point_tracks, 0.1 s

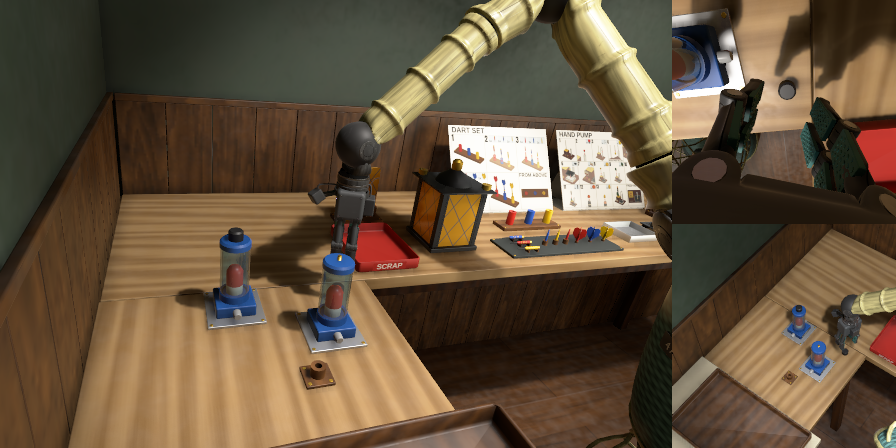R 15 58 960, -12 91 41, 7 -40 91, 52. Camera 550, 11 -90 -41
0: (349.6, 197.9, 0.911)
1: (341.2, 258.8, 0.927)
2: (343.1, 243.2, 0.993)

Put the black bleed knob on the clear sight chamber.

0: (348.3, 209.4, 0.926)
1: (346.7, 269.3, 0.944)
2: (335.4, 252.5, 1.006)
